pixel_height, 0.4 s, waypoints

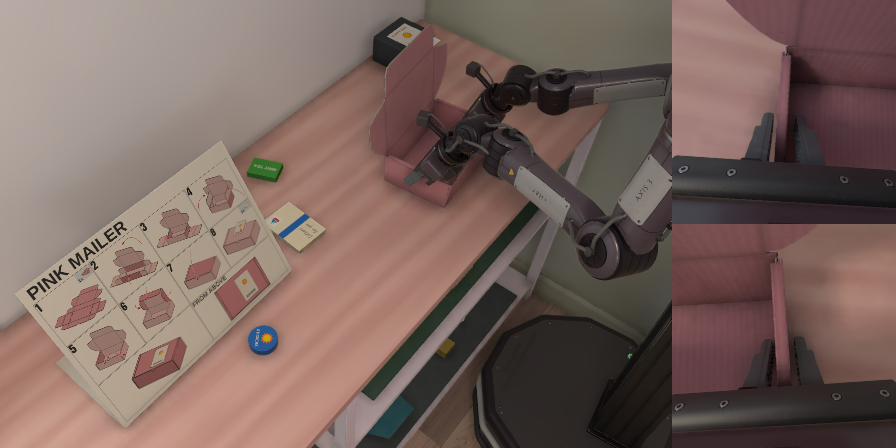R 291 1052 1175, -44 83 34, 55 -5 84, 22. L 168 1027 987, -46 84 29, 56 3 83, 22. Base. Camera 1076, 0 77 64, 100 0 0

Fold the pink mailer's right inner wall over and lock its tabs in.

R455130006503501500500 L393161129511500512500 B500500500
